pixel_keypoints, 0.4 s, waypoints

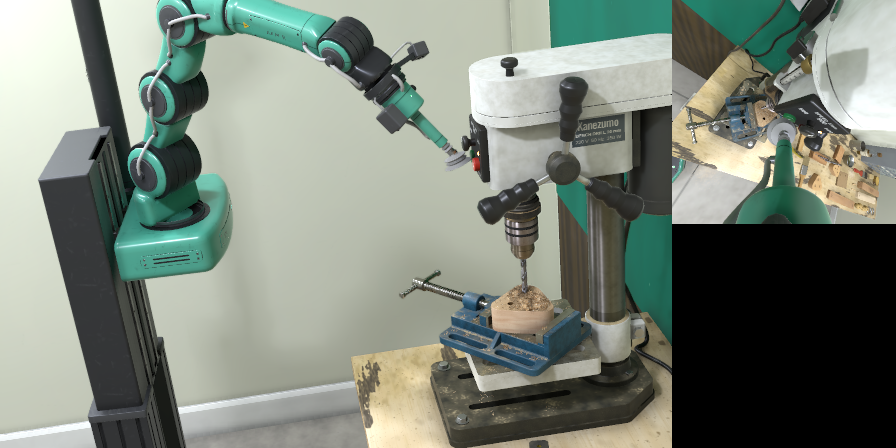R 208 -81 1726, 71 69 15, 45 -28 -85, 40. Camera 1094, -12 -90 -42

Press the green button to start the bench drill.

R581337501623428501645410501
